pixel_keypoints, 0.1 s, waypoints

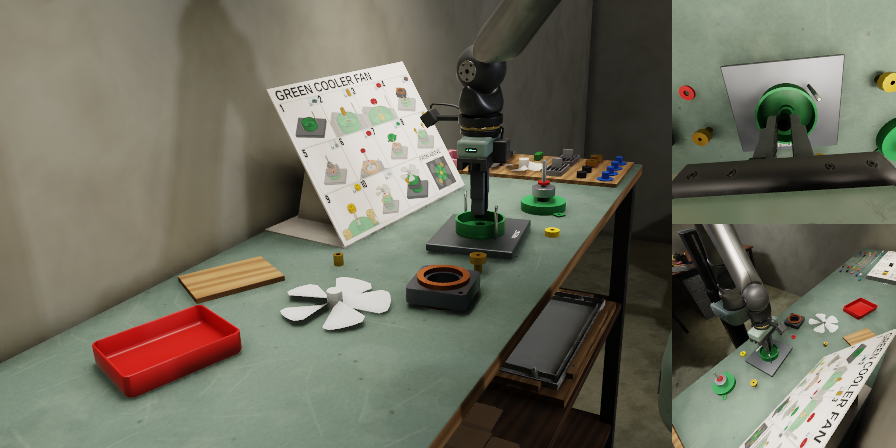R 239 -31 1090, 6 94 33, 43 -32 84, 15. Base. Camera 404, -7 -94 -33

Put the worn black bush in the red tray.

R624351473623462479626457468 B500500500
